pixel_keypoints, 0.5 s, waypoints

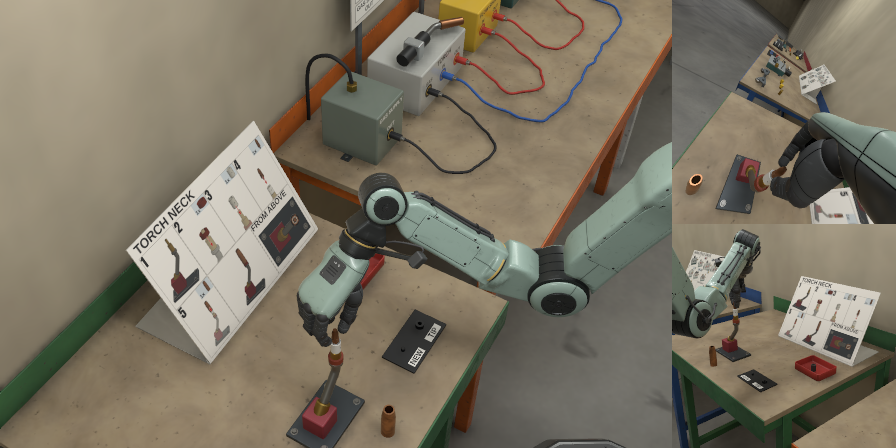R -3 187 1473, 1 68 73, -76 49 -44, 8, tips 20 36 148, 21 75 150, 8 52 89, -13 49 79. Camera 1434, -2 -68 -73

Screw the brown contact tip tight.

R496594500499653500496667499t500506500i501492500m500500500r500500500
